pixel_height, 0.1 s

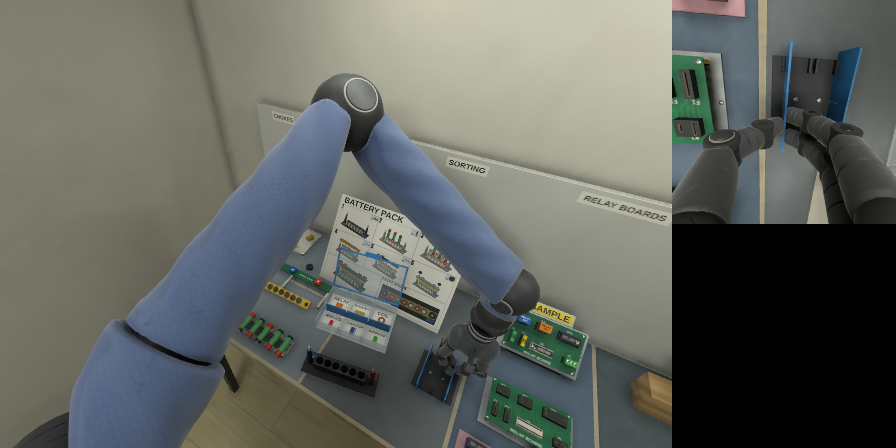R 321 806 373, -4 100 2, -85 -5 52, 0, tips 0 -10 176, 15 9 177, -15 8 178. Base. Camera 845, 1 65 76, 100 -1 0

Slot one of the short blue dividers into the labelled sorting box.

R456364049500500500501t500518491i500486494m500486493 B500500500
